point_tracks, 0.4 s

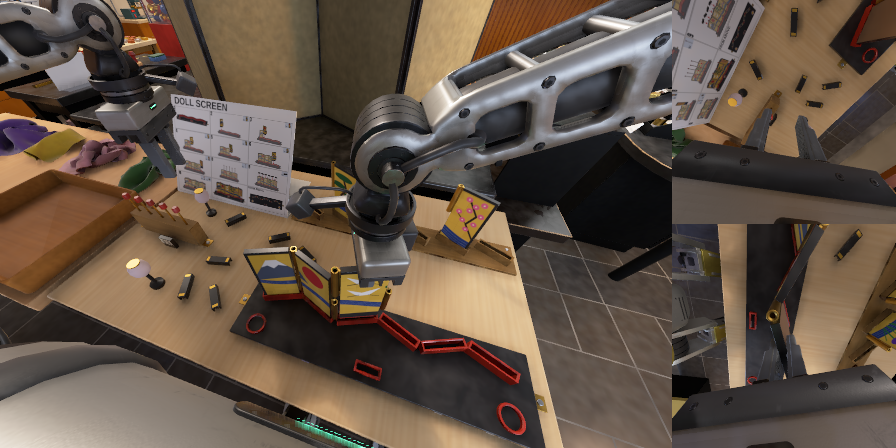R 45 76 335, 0 67 75, -7 -74 66, 9. L -317 -115 435, 0 67 74, 7 74 -67, 34. Base. Head 16 48. Camera 507, 0 -67 -74
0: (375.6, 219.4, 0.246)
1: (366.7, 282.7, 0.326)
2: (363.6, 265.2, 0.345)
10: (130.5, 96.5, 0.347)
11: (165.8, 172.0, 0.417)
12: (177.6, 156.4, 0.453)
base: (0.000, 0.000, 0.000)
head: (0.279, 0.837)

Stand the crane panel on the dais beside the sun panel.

0: (372.8, 233.8, 0.265)
1: (364.5, 287.6, 0.348)
2: (362.5, 275.8, 0.361)
10: (130.6, 96.5, 0.346)
11: (165.9, 172.1, 0.417)
12: (177.7, 156.4, 0.453)
